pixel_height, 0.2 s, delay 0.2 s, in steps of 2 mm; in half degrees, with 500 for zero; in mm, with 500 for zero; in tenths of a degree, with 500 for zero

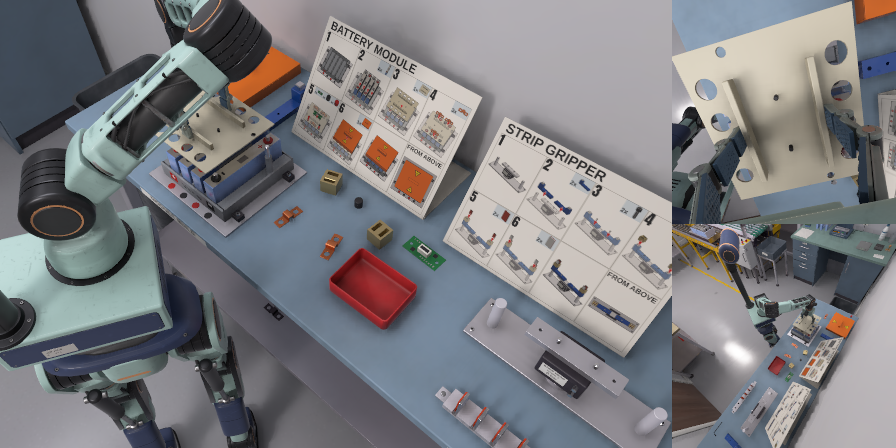R -292 901 978, 1 100 1, 67 -1 74, 99. Base. Camera 1914, 0 80 60, 100 0 0

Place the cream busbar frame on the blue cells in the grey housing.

R216122507499500499488 B500500500
